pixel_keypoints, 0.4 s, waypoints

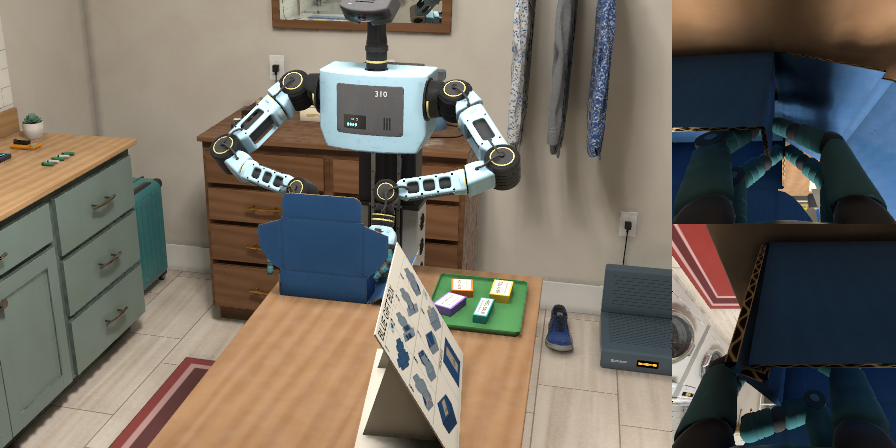R -120 127 2303, -14 97 -22, 97 8 -24, 9, tips 21 -17 132, 19 9 126, -19 -23 76, -19 -49 131. L 101 137 2265, -14 99 -9, 95 11 -29, 0, tips 18 -6 122, 19 -19 128, -19 -7 127, -19 7 127. Base. Camera 1842, -1 -93 -36

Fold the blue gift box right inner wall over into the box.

R463514502450577503457580504t498518494i500497499m500503512r500500500 L543511500542581500534579500t500480480i500524491m500516491r500484491 B500501499
